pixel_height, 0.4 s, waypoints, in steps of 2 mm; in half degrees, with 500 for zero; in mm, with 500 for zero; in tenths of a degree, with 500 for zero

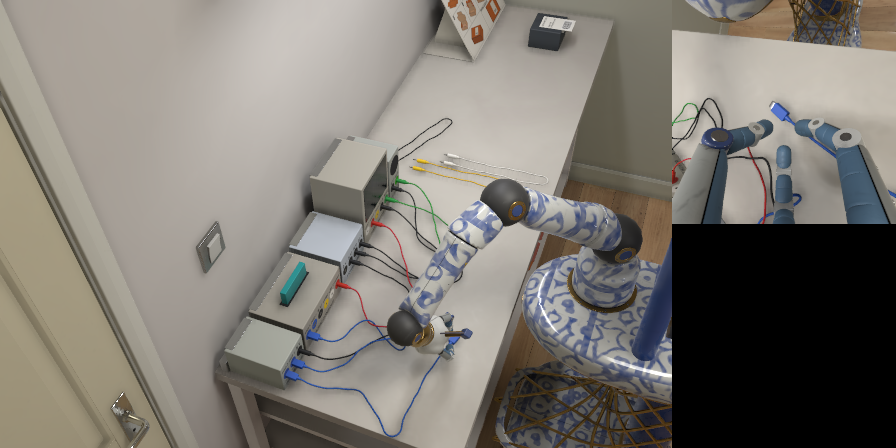R 145 1414 999, 39 81 45, -52 59 -62, 29, tips 0 -23 147, 19 11 146, -19 11 147. Base. Camera 2287, -6 71 70, 100 8 0

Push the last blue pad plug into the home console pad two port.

R449337424511501492501t500500500i500500500m500500500 B500500500
